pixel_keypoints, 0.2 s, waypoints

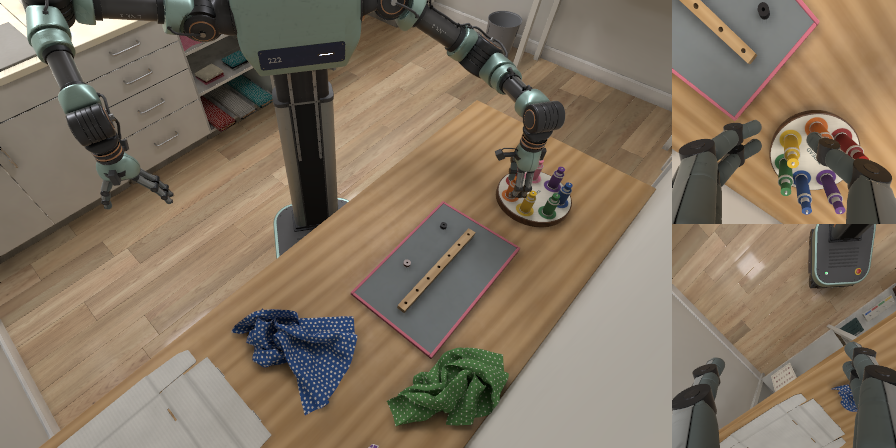R -488 -59 1052, 3 60 80, 99 -15 7, 126, tips 0 -75 146, 12 74 147, -12 74 147. L 499 -110 1197, 4 61 79, 6 -79 60, 49, tips 0 34 145, 12 -32 146, -12 -32 147. Base. Camera 1056, -3 -61 -80

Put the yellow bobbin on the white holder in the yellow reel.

R281411500 L676393488661425491665456486t500500500i500499500m500500500 B500500500
